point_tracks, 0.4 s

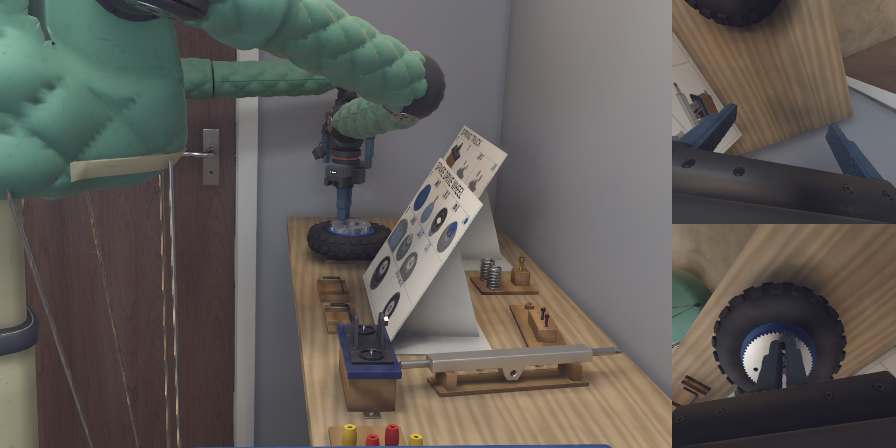R 18 -23 2103, -4 97 24, 49 -20 85, 6. L 28 -158 2280, -3 97 25, -85 -16 50, 110. Base. Camera 591, 3 -97 -25
0: (344.6, 161.8, 2.074)
1: (339.9, 214.1, 2.092)
2: (345.3, 212.0, 2.114)
10: (347.7, 111.8, 2.250)
11: (324.0, 156.6, 2.312)
12: (368.7, 162.9, 2.247)
base: (0.000, 0.000, 0.000)

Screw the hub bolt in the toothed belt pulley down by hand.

0: (343.9, 161.9, 2.074)
1: (335.5, 214.3, 2.090)
2: (349.0, 212.0, 2.117)
10: (347.7, 111.7, 2.250)
11: (324.0, 156.5, 2.312)
12: (368.7, 162.8, 2.248)
